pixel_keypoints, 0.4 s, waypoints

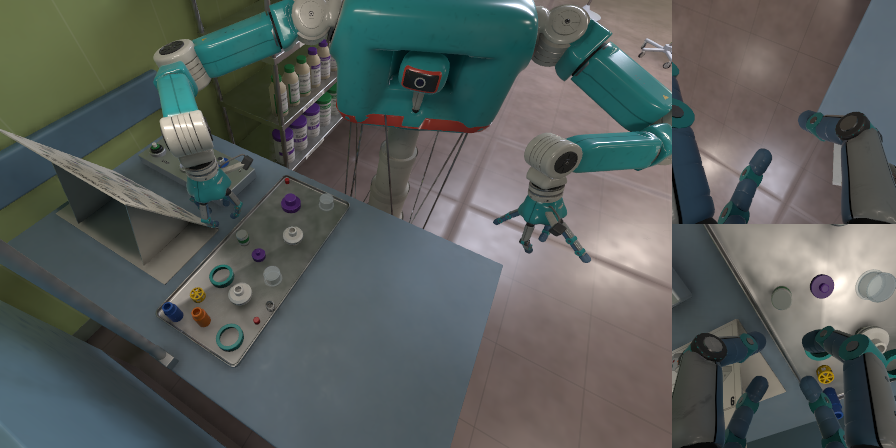R -260 -27 720, -3 60 80, -19 78 -59, 44, tips 0 -29 123, 29 0 123, 0 29 123, -29 0 123. L 447 41 714, 22 79 57, -81 48 -34, 36, tips 0 25 124, 96 0 108, 0 -24 123, -96 0 108. Base. Camera 1578, 3 -59 -81

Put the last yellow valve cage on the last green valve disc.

R368423502390465502379497502t500500500i500500500m500500500r500500500 L706460499689537498706517501i499500500m500499500 B498498528
